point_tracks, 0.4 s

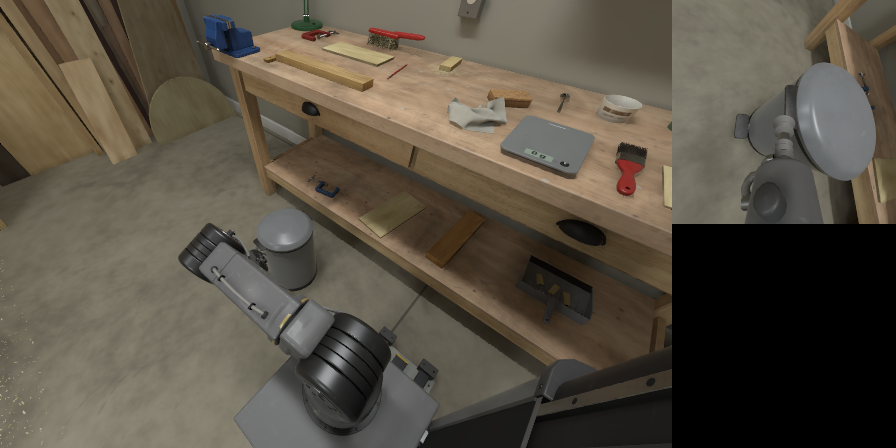R -325 103 1080, -27 -21 94, 44 -90 -7, 40. Base. Camera 1270, 0 -66 -75
0: (253.3, 258.5, 0.967)
1: (250.8, 255.3, 1.082)
2: (257.0, 242.0, 1.078)
base: (0.000, 0.000, 0.000)

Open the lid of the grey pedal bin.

0: (255.6, 267.9, 1.024)
1: (254.9, 258.1, 1.140)
2: (261.2, 246.8, 1.125)
